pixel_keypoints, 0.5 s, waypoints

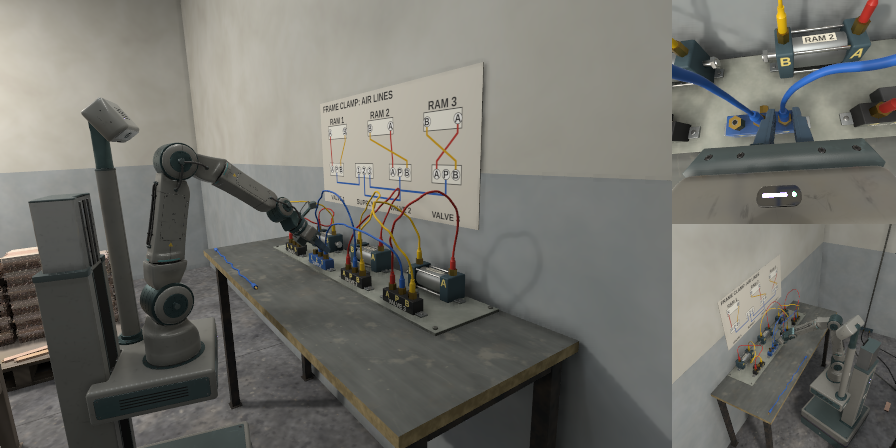R -42 87 1351, 64 60 49, 50 16 -85, 23. Base. Camera 429, -4 -98 -20

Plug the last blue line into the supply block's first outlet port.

R451498483473530480478532479 B500500500
